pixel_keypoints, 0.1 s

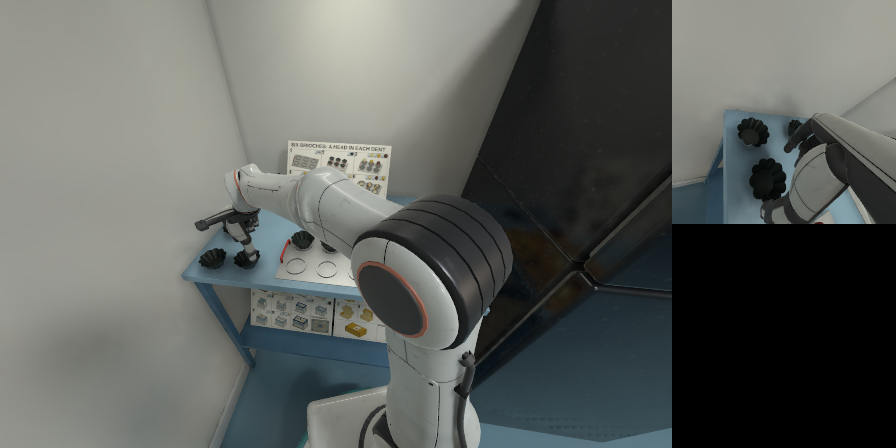R -293 70 711, 0 78 62, -67 -46 58, 63, tips 21 9 177, 21 124 178, 9 62 105, -14 57 94, -30 56 84. Base. Head -10 39. Camera 1441, 0 -78 -63

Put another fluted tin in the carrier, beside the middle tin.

R400497521416553517404530523t500500500i500499500m500500500r500500499l500500499 B500500500
